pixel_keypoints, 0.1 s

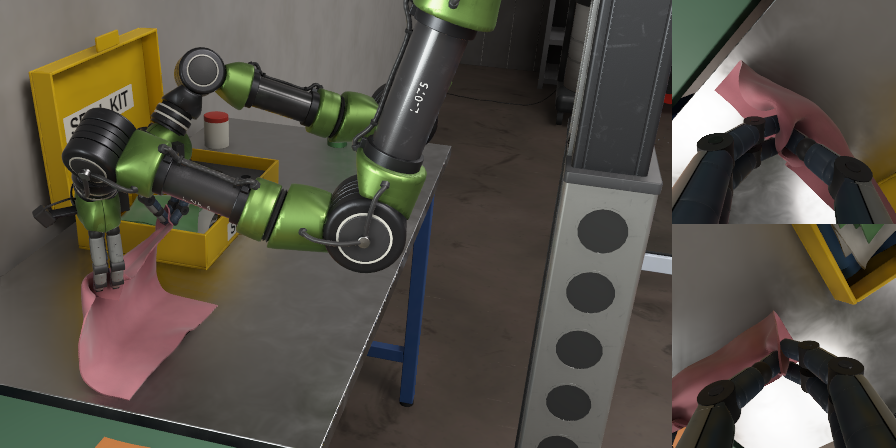R -275 -17 1319, -4 90 43, 72 -27 64, 0, tips 0 -6 146, 12 4 147, -12 4 147. L -331 77 1158, -3 90 44, -44 -40 80, 0, tips 0 6 145, 12 -7 147, -12 -9 146. Base. Camera 713, 4 -90 -43

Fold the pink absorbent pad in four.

R321392509319497509329491509t500527483i500478488m500478488 L253478509260585508263595509t500475484i500520490m500520491 B500500500
